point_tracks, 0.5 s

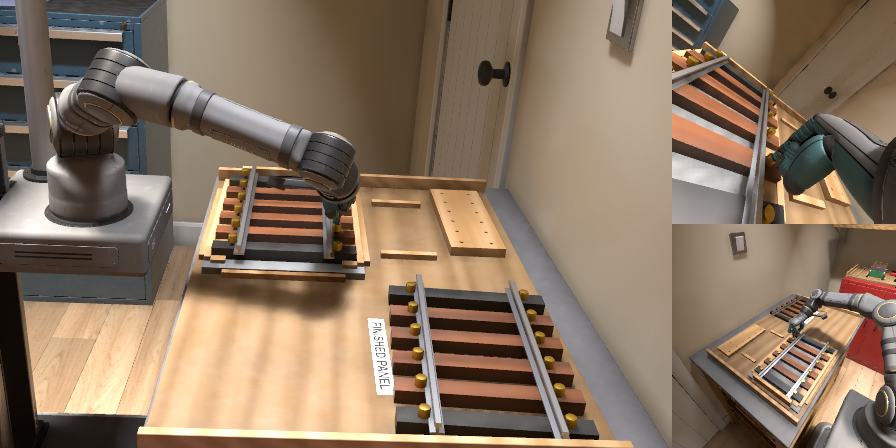R 3 -8 1229, -4 76 65, 33 -61 72, 0, tips 18 37 67, 15 40 104, 5 37 63. Base. Camera 578, 6 -91 -41
0: (340.6, 156.1, 1.151)
1: (335.0, 221.9, 1.222)
2: (339.2, 214.3, 1.236)
3: (0.018, 0.037, 0.067)
4: (0.015, 0.040, 0.104)
5: (0.005, 0.037, 0.063)
base: (0.000, 0.000, 0.000)

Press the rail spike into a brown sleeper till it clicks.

0: (338.6, 166.3, 1.154)
1: (333.2, 231.3, 1.225)
2: (337.4, 223.6, 1.239)
3: (0.018, 0.037, 0.068)
4: (0.014, 0.041, 0.105)
